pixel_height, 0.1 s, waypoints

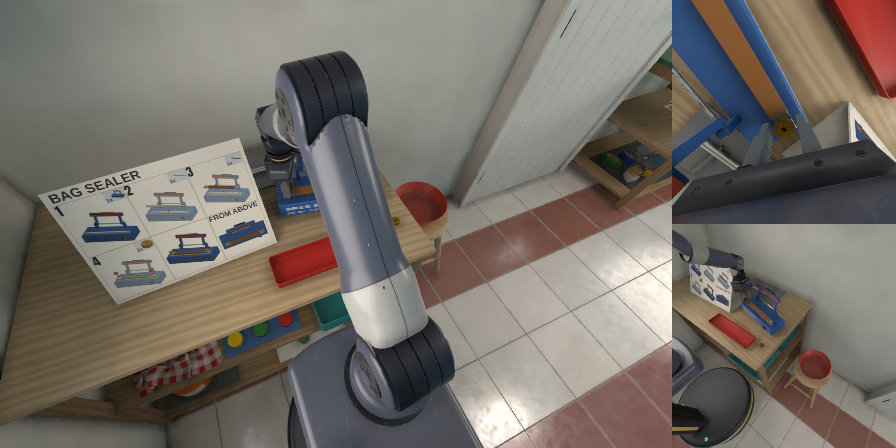R -137 629 576, 0 100 1, -3 1 -100, 35. Base. Head -22 54. Camera 724, 0 81 58, 100 0 0

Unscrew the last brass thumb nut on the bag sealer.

R287187095500577500500 B500500500 E501500
